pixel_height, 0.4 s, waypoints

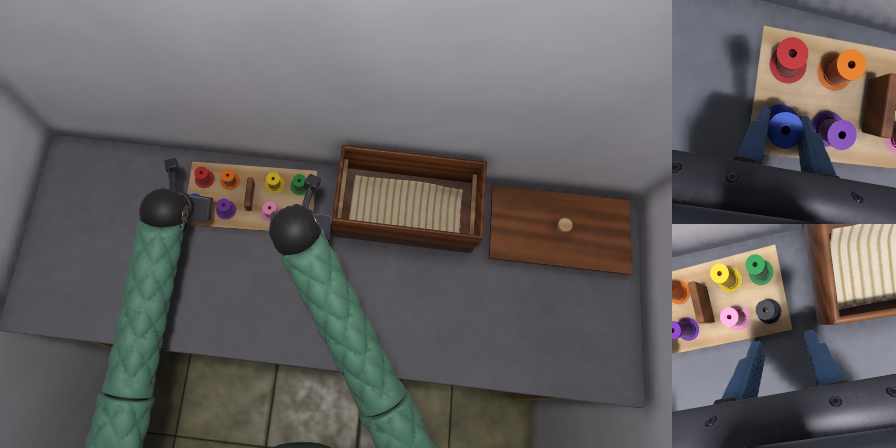R -58 1150 368, 3 93 37, 100 0 -7, 44. L -304 1242 443, 6 91 42, 99 0 -15, 29. Camera 1288, 1 95 30, 100 -1 0

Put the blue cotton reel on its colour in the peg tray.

R304221138501500500500 L197202036500500500497
